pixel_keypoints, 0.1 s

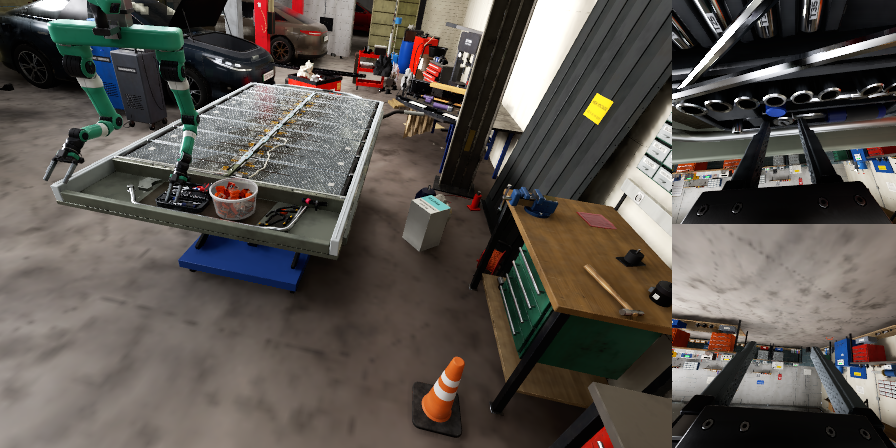R -1266 -201 1550, -15 92 -37, 99 14 -5, 80. L -893 -131 1866, -21 96 -18, 97 18 -12, 40. Base. Camera 1064, 9 -82 -56

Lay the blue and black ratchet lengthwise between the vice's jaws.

R233399500 L342432500341464501331461501 B500500500
